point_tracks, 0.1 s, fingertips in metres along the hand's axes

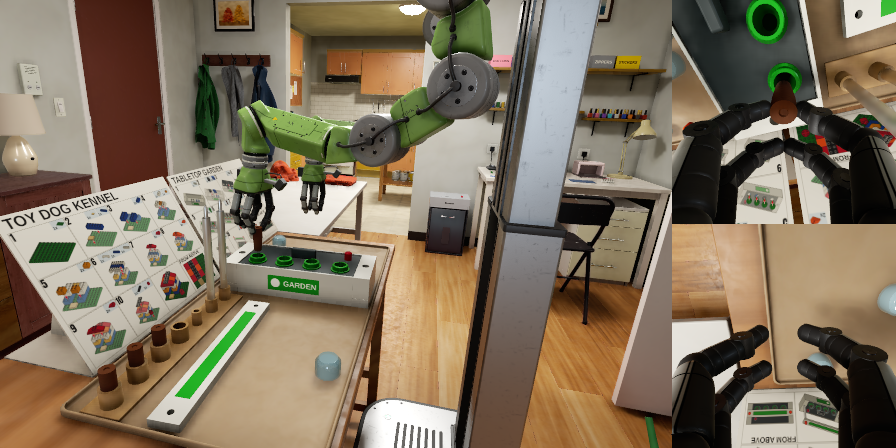R -75 -52 1294, -4 96 29, -25 27 -93, 24, tips 18 -20 146, 18 20 147, -18 20 147, -18 -20 146. L -210 5 964, -12 94 33, -49 23 -84, 18, tips 19 16 146, 18 -18 146, -18 -6 143, -18 7 143. Base. Camera 453, 3 -96 -29
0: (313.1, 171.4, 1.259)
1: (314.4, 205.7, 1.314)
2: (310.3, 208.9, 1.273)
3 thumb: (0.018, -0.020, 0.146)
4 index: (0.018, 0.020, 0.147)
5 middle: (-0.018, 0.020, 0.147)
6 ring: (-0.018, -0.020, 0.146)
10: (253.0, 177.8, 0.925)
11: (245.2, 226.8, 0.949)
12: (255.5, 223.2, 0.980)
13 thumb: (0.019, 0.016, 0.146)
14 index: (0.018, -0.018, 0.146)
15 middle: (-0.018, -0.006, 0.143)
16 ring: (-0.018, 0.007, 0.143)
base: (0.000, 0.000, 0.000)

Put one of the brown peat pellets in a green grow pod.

0: (313.1, 171.4, 1.259)
1: (314.3, 205.8, 1.314)
2: (310.3, 208.9, 1.273)
3 thumb: (0.018, -0.019, 0.147)
4 index: (0.018, 0.019, 0.147)
6 ring: (-0.018, -0.019, 0.146)
10: (253.2, 178.8, 0.925)
11: (247.5, 227.0, 0.955)
12: (253.7, 224.8, 0.974)
13 thumb: (0.019, 0.008, 0.144)
14 index: (0.018, -0.004, 0.141)
15 middle: (-0.018, -0.003, 0.141)
16 ring: (-0.018, 0.004, 0.142)
